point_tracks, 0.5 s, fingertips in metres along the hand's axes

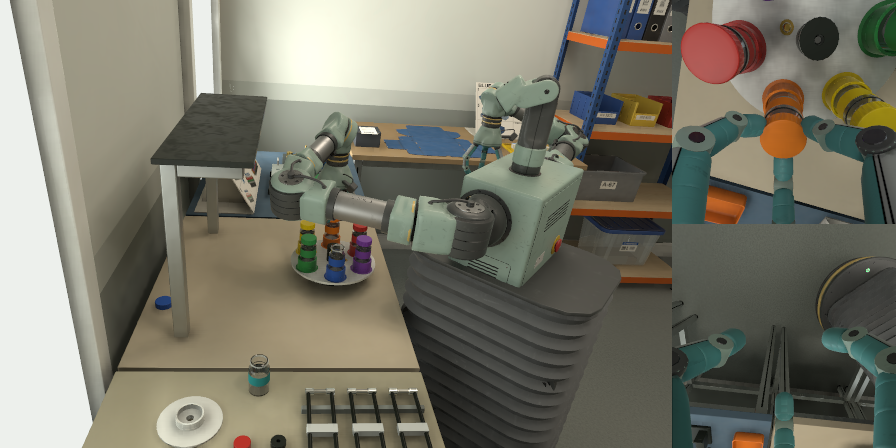R 475 -175 1635, -8 89 44, -29 40 -87, 73, tips 0 -44 146, 39 22 146, -38 22 146. L -9 -25 1367, -7 89 44, -53 34 -77, 32, tips 0 25 146, 22 -12 145, -19 -11 145. Base. Camera 1539, 7 -89 -44
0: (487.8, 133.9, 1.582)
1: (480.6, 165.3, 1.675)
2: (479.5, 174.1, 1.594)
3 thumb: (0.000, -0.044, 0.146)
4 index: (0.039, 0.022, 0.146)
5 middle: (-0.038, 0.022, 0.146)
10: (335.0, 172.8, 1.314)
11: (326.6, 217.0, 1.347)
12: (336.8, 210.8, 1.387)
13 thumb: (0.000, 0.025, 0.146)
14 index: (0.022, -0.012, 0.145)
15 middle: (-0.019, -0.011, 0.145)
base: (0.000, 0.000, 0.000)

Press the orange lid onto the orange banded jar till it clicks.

0: (487.7, 133.9, 1.582)
1: (480.5, 165.3, 1.675)
2: (479.5, 174.1, 1.594)
3 thumb: (0.000, -0.045, 0.146)
4 index: (0.040, 0.023, 0.146)
10: (335.0, 175.3, 1.318)
11: (328.2, 218.4, 1.356)
12: (335.4, 213.9, 1.385)
13 thumb: (0.001, 0.006, 0.137)
14 index: (-0.004, 0.001, 0.131)
15 middle: (0.004, 0.001, 0.133)
base: (0.000, 0.000, -0.001)
